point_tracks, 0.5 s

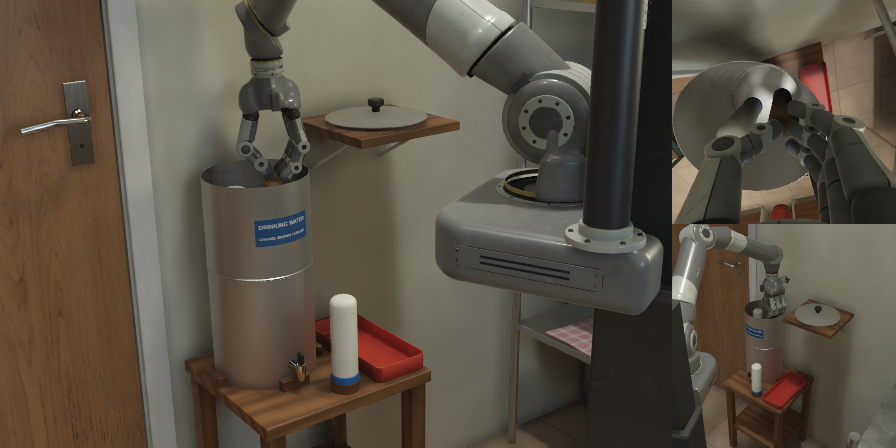R -115 -106 1754, 5 94 34, 97 -13 22, 4, tips 0 -14 174, 30 13 178, 0 13 177, -30 13 178. Base. Camera 1356, -3 -95 -32
0: (268.8, 103.5, 1.713)
1: (267.4, 167.3, 1.751)
2: (280.0, 165.8, 1.757)
3: (0.000, -0.014, 0.174)
4: (0.030, 0.013, 0.178)
5: (0.000, 0.013, 0.177)
6: (-0.030, 0.013, 0.178)
base: (0.000, 0.000, 0.000)

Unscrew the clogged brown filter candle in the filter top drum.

0: (271.7, 110.8, 1.715)
1: (274.3, 174.8, 1.750)
2: (277.2, 171.5, 1.768)
3: (0.000, -0.009, 0.172)
4: (0.030, 0.011, 0.177)
5: (0.000, 0.011, 0.177)
6: (-0.030, 0.010, 0.177)
base: (0.000, 0.000, -0.001)
